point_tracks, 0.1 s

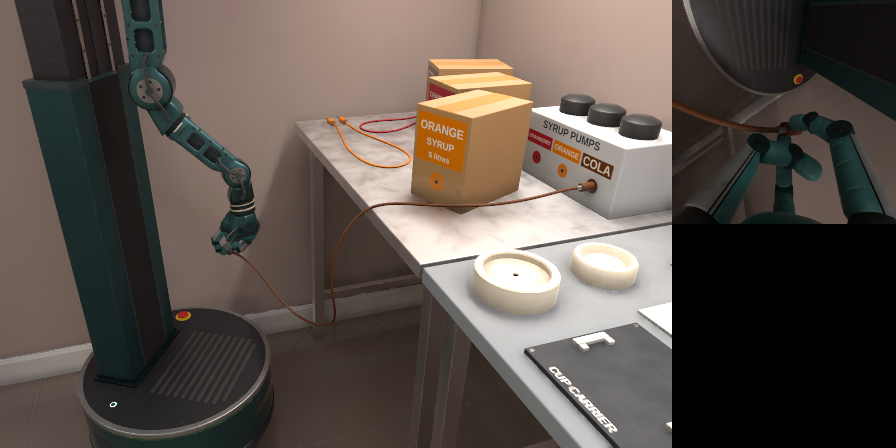R -279 72 1408, -37 63 68, -65 -70 29, 24, tips 0 30 106, 14 8 150, -13 8 150. Base. Camera 1290, 0 -89 -45
0: (240.8, 221.6, 1.326)
1: (234.6, 256.1, 1.401)
2: (224.7, 244.2, 1.414)
3: (0.000, 0.030, 0.106)
4: (0.014, 0.008, 0.150)
5: (-0.013, 0.008, 0.150)
base: (0.000, 0.000, 0.000)

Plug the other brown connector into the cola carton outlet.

0: (240.2, 213.6, 1.316)
1: (232.2, 246.8, 1.394)
2: (225.6, 238.9, 1.402)
4: (-0.006, -0.003, 0.138)
5: (0.006, -0.003, 0.138)
